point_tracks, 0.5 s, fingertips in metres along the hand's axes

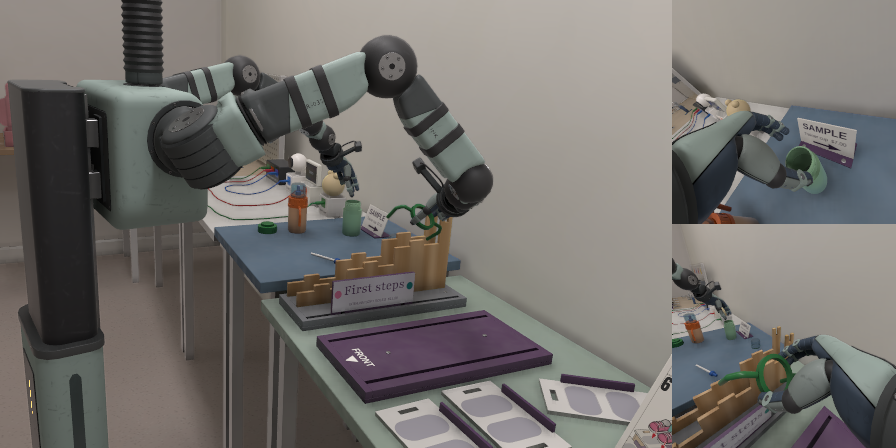R 178 -16 1217, -56 47 69, 64 -29 71, 50, tips 13 9 104, 20 72 106, 5 71 105, -8 36 46. L 48 -96 1717, 33 92 20, -15 26 -95, 58, tips 12 -4 105, 20 -75 106, 5 -75 105, -8 -34 56. Base. Camera 516, 5 -96 -28
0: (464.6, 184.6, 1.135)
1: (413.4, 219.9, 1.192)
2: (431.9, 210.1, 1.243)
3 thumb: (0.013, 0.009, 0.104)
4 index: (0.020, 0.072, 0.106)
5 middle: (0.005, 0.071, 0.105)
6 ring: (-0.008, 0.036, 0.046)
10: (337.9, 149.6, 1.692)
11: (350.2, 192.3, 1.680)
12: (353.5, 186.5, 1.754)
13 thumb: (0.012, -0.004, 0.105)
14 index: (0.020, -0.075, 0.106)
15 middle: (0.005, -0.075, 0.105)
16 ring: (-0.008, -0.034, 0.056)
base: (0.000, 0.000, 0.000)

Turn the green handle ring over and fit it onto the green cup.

0: (463.6, 183.1, 1.134)
1: (416.3, 219.4, 1.198)
2: (430.7, 210.8, 1.237)
3 thumb: (0.014, 0.027, 0.102)
4 index: (0.019, 0.064, 0.106)
5 middle: (0.005, 0.062, 0.104)
6 ring: (-0.008, 0.036, 0.047)
10: (337.9, 150.5, 1.693)
11: (350.1, 193.2, 1.681)
12: (353.4, 187.4, 1.755)
13 thumb: (0.013, -0.004, 0.105)
